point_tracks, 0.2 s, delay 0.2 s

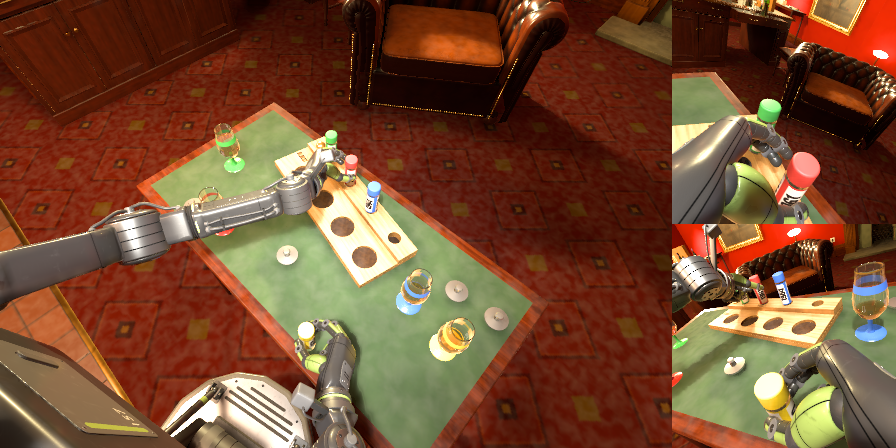R -54 215 679, -61 -16 77, 67 -63 40, 25, tips 15 27 124, 23 66 125, 6 67 125, -10 40 61, -21 40 55. L 25 -141 891, 73 4 68, 39 79 -47, 47, tips 15 -16 125, 24 -77 125, 6 -78 126, -10 -40 66, -22 -39 59. Base. Camera 1578, 1 -53 -85
0: (346.8, 364.3, 0.586)
1: (298.7, 343.6, 0.670)
2: (315.0, 326.1, 0.688)
3: (0.015, 0.027, 0.124)
4: (0.023, 0.066, 0.125)
5: (0.006, 0.067, 0.125)
6: (-0.010, 0.040, 0.061)
7: (-0.021, 0.040, 0.055)
10: (307.7, 159.3, 0.810)
11: (350.5, 176.8, 0.876)
12: (339.8, 157.8, 0.907)
13: (0.015, -0.016, 0.125)
14: (0.024, -0.077, 0.125)
15: (0.006, -0.078, 0.126)
16: (-0.010, -0.040, 0.066)
17: (-0.022, -0.039, 0.059)
base: (0.000, 0.000, 0.000)

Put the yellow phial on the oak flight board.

0: (347.8, 359.4, 0.553)
1: (300.0, 335.2, 0.640)
2: (311.5, 323.0, 0.651)
3: (0.016, 0.041, 0.120)
4: (0.022, 0.059, 0.123)
5: (0.006, 0.059, 0.122)
6: (-0.010, 0.041, 0.057)
7: (-0.021, 0.041, 0.052)
10: (292.1, 153.6, 0.775)
11: (337.9, 172.3, 0.840)
12: (327.2, 152.5, 0.872)
13: (0.016, -0.015, 0.125)
17: (-0.021, -0.039, 0.059)
